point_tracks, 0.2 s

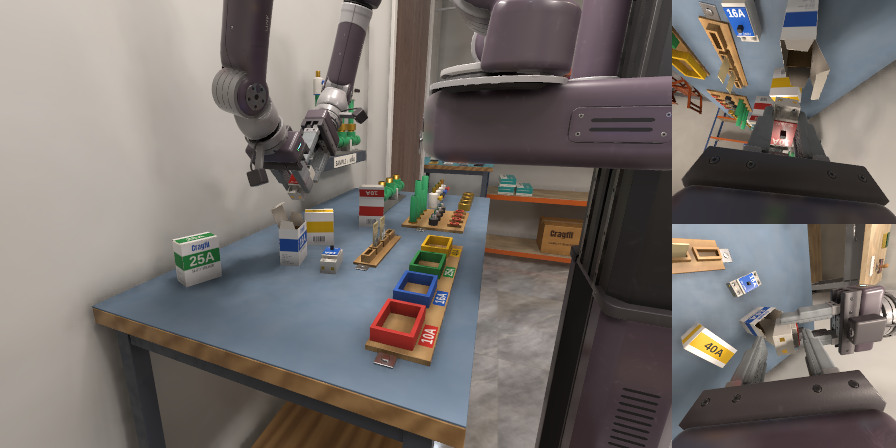R -59 -116 722, -28 86 -43, -29 -50 -82, 50. L -75 -80 693, 29 51 81, -91 -10 39, 31. Base. Camera 1121, 0 -96 -28
0: (323.4, 124.6, 0.773)
1: (312.5, 177.4, 0.750)
2: (300.4, 155.9, 0.693)
10: (270.8, 140.7, 0.596)
11: (286.4, 182.1, 0.703)
12: (308.5, 183.5, 0.683)
base: (0.000, 0.000, 0.000)

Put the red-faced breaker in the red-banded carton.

0: (323.5, 124.5, 0.773)
1: (310.1, 173.1, 0.738)
2: (303.2, 160.8, 0.705)
10: (270.7, 140.7, 0.596)
11: (287.4, 182.1, 0.702)
12: (307.3, 183.3, 0.684)
